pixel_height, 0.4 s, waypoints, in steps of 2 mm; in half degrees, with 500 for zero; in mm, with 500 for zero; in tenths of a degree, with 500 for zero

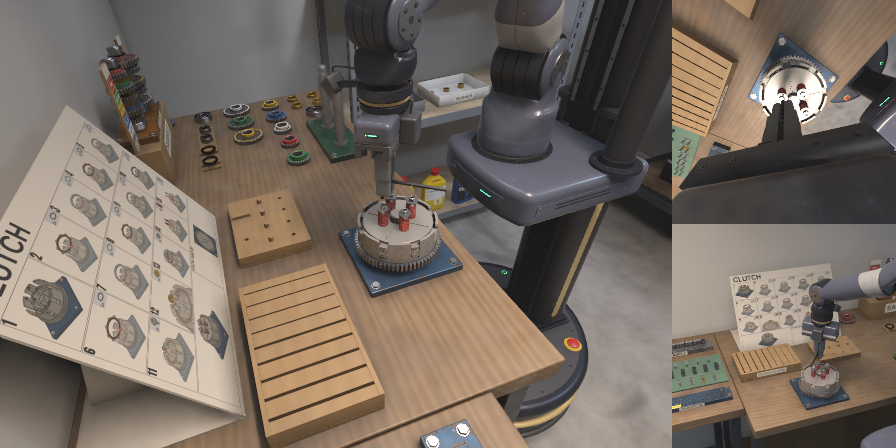R 46 324 485, 0 100 0, 38 0 92, 4. Base. Camera 1344, -5 63 78, 100 8 0

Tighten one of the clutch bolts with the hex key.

R384185509500389501496 B500500500
